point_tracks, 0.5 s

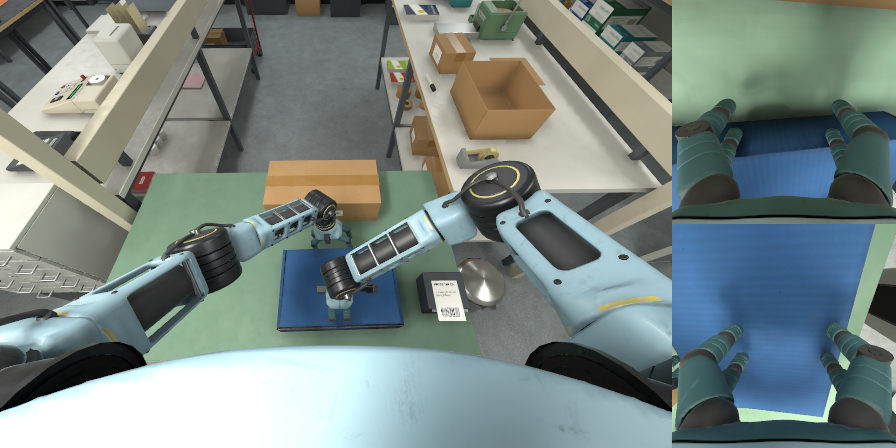R 8 208 690, 0 46 89, 2 89 -46, 86, tips 18 -51 131, 19 51 131, -19 51 131, -19 -50 131. L -10 62 825, 14 50 86, 99 -9 -11, 100, tips 19 58 131, 19 -58 131, -19 -58 131, -19 58 132. Base. Head 0 60. Camera 802, 0 -50 -87
0: (338.4, 287.7, 0.583)
1: (337.3, 278.6, 0.714)
2: (338.4, 317.3, 0.666)
3: (0.018, -0.051, 0.131)
4: (0.019, 0.051, 0.131)
5: (-0.019, 0.051, 0.131)
6: (-0.019, -0.050, 0.131)
10: (325.6, 224.0, 0.723)
11: (349.7, 240.1, 0.819)
12: (314.4, 243.1, 0.832)
13: (0.019, 0.058, 0.131)
14: (0.019, -0.058, 0.131)
15: (-0.019, -0.058, 0.131)
16: (-0.019, 0.058, 0.132)
base: (0.000, 0.000, 0.000)
head: (0.000, 1.050)

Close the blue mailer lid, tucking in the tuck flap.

0: (338.6, 289.6, 0.596)
1: (337.4, 280.3, 0.727)
2: (338.4, 317.9, 0.680)
4: (0.019, 0.050, 0.131)
5: (-0.019, 0.050, 0.132)
10: (325.8, 224.1, 0.723)
11: (349.7, 240.2, 0.819)
12: (314.5, 243.1, 0.832)
13: (0.019, 0.057, 0.131)
15: (-0.019, -0.058, 0.132)
16: (-0.019, 0.058, 0.131)
head: (-0.002, 1.049)
